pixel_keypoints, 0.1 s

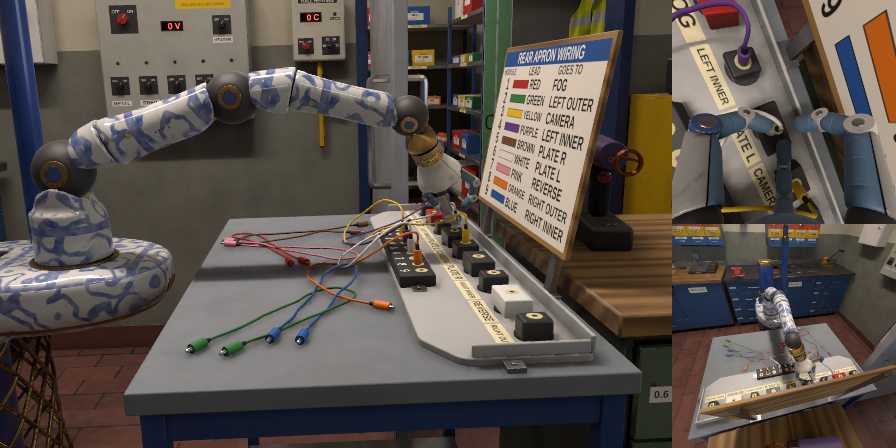R 253 -22 1304, 47 71 52, 68 9 -73, 27, tips 0 -22 132, 17 10 132, -20 11 133. Base. Camera 1203, -3 -97 -22

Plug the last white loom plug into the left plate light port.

R593410494608475492624477496t500500501i500500501m501500500 B500500500
